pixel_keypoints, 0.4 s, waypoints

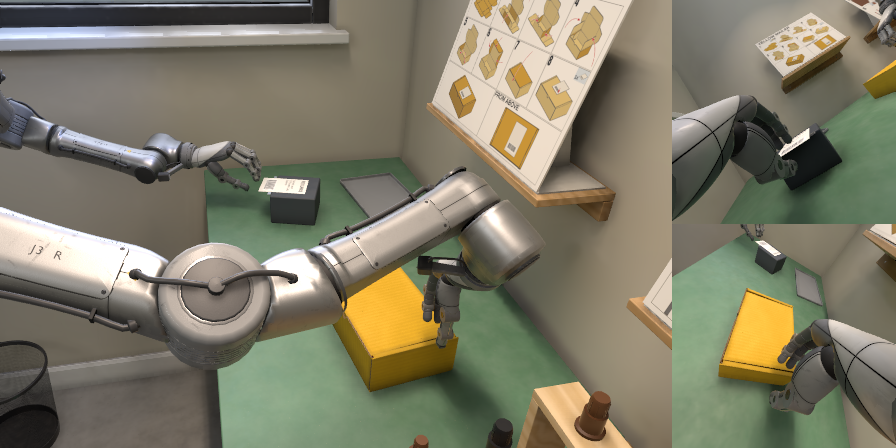R 154 155 845, -13 89 44, -2 -45 90, 44, tips 14 21 134, 25 80 135, 7 81 135, -11 82 132. L -215 -107 1374, 72 62 30, -69 59 42, 25, tips 15 -30 134, 25 -72 135, 6 -71 135, -11 -73 131. Base. Camera 1495, 3 -86 -51

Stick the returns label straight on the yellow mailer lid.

R617549500603669503595632498t500500500i500500500m500500500r500500500 L386390501419443499427432504t502492500i500508500m501508500r500507500 B500500500
